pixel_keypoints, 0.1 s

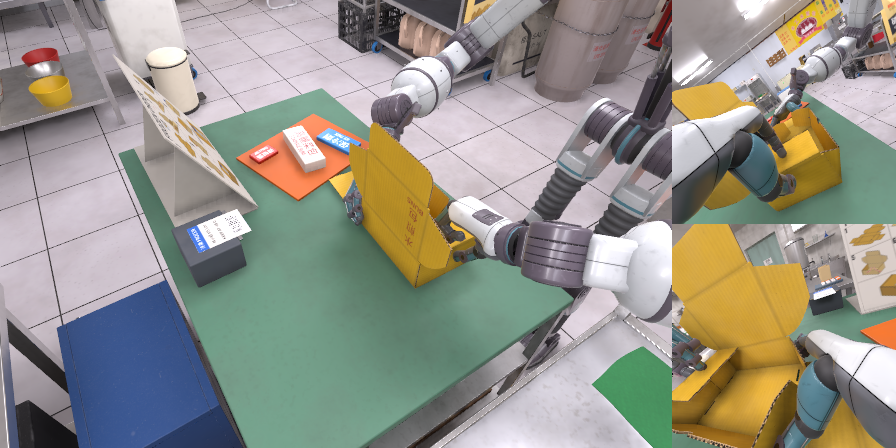R 130 -40 1006, 38 92 -6, -88 34 -33, 119, tips 17 -31 141, 30 146 142, 6 144 147. L 225 36 837, -18 44 88, 52 80 -29, 18, tips 22 -30 153, 23 -83 155, 9 -54 93. Base. Camera 731, -1 -69 -72

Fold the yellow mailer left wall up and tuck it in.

R534402499578458499529488500t507503501i499493503m500490502 L642487507618539507608519505t500500500i500501500m500500500 B500500500
